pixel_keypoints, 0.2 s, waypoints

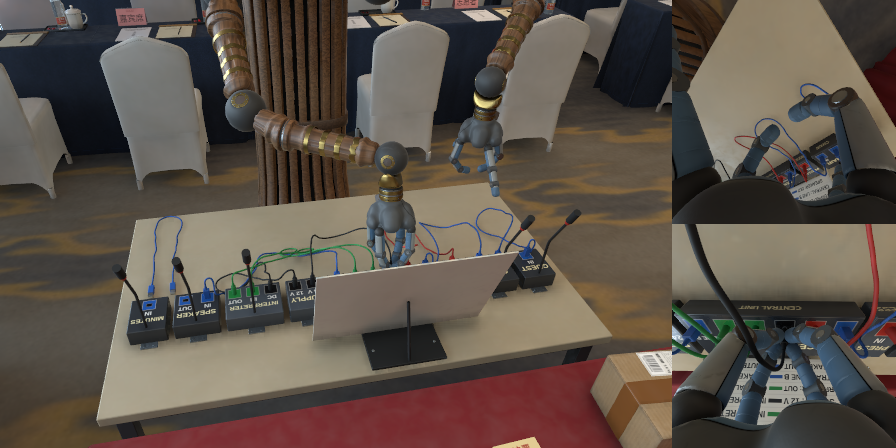R 143 104 1346, 3 93 36, 83 18 -53, 7, tips 0 -13 178, 14 1 178, 1 13 177, -13 0 178. L 418 -159 1558, -1 80 60, 98 -11 16, 24, tips 0 22 163, 146 0 157, 0 -22 163, -146 0 157. Base. Camera 965, 0 -80 -60

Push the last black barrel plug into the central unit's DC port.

R552498504550560503555562506t500526481i462499470m499463470r539500468 L642368500643420500628422500t500500499i499500501m500500500r500500500 B500499500
